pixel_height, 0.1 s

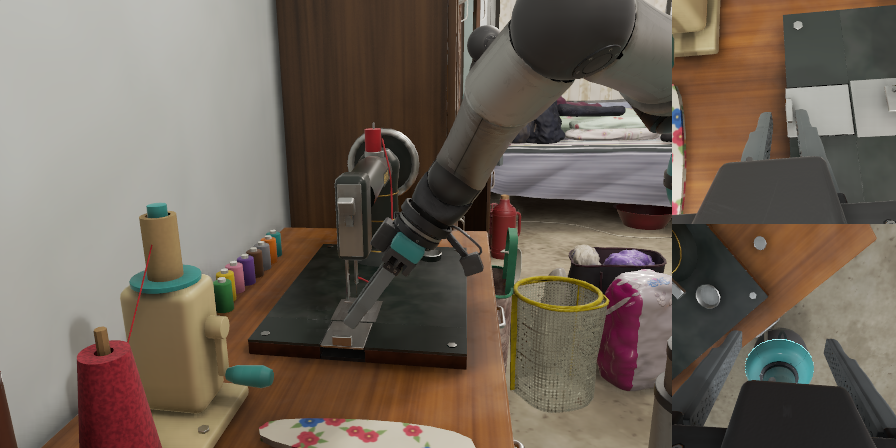R 289 194 1129, 0 100 0, 84 0 54, 80. L 13 321 703, -57 82 10, 19 1 98, 22. Camera 396, -1 27 96, 100 4 0

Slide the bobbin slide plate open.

R482161202 L351317066500501500500
